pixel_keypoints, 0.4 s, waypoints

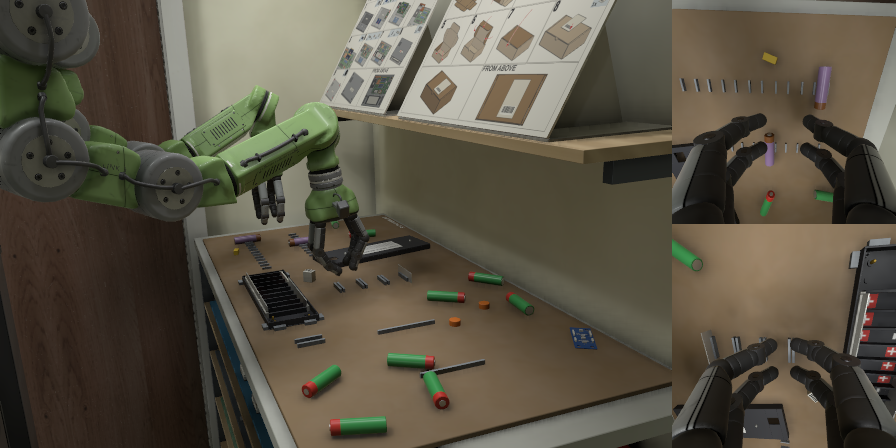R 11 72 1139, 18 94 28, -93 26 -26, 14, tips 18 -15 146, 18 15 147, -18 15 147, -18 -15 147. L -157 -21 1445, 5 97 26, -32 -23 92, 40, tips 18 28 147, 18 -27 147, -18 -27 147, -18 28 147. Base. Camera 1279, -5 -97 -25

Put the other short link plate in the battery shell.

R538463532565541534554550537i500500500m500500500r500500500 L429410500430481502436490498t500500500i500499500m500499500r500500500 B500500500
